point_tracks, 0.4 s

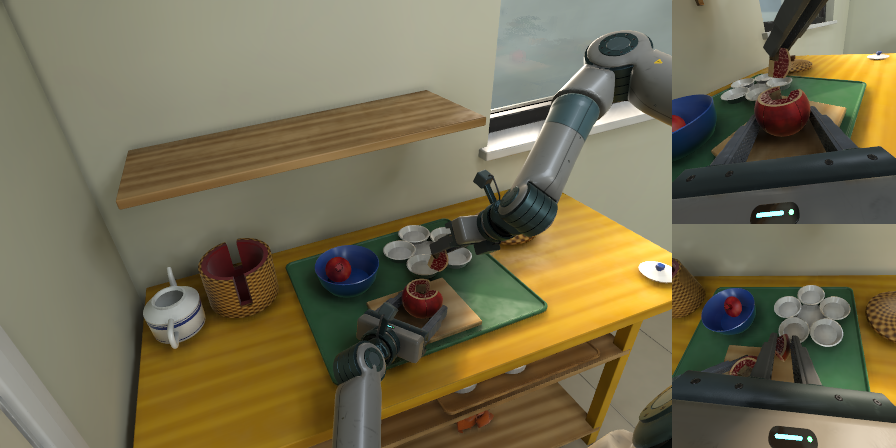R 233 51 933, -32 29 90, 93 -8 35, 24. L 185 176 923, 56 -25 79, 82 23 -52, 85. Base. Camera 697, -10 -84 -53
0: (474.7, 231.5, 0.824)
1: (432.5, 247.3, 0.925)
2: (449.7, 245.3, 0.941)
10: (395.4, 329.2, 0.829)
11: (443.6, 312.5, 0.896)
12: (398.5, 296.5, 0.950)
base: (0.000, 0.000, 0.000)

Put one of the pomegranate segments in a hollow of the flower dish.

0: (453.2, 215.0, 0.926)
1: (421.1, 227.5, 1.034)
2: (435.0, 224.5, 1.045)
10: (395.4, 328.9, 0.829)
11: (442.3, 311.9, 0.898)
12: (399.6, 296.7, 0.949)
